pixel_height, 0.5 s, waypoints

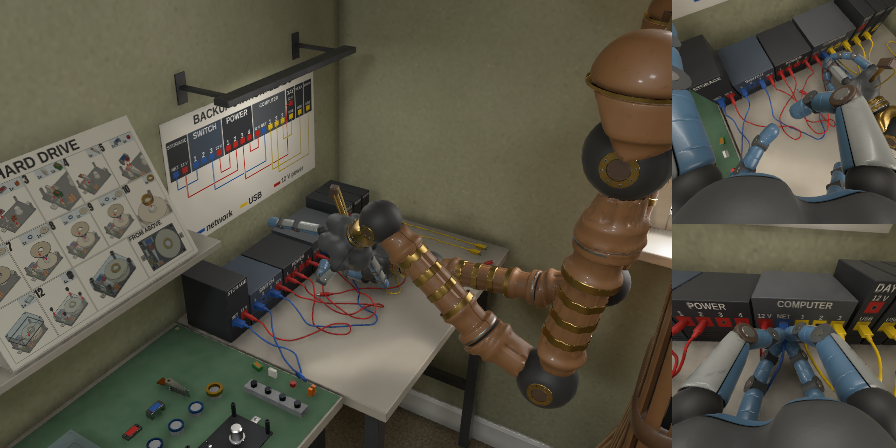R 1 955 1539, -82 19 54, 51 66 55, 1, tips 0 -11 177, 13 0 177, 1 10 178, -10 -1 179. L -23 787 1260, -37 67 64, 38 -53 76, 28, tips 0 24 163, 146 0 157, 0 -24 163, -146 0 157. Base. Camera 1011, 0 49 87, 100 0 0

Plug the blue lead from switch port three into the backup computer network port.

R333251056500500500499t500514491i477500485m499474482r525501483 L326254224500500500499i500500500m500500500r500500500 B500500500
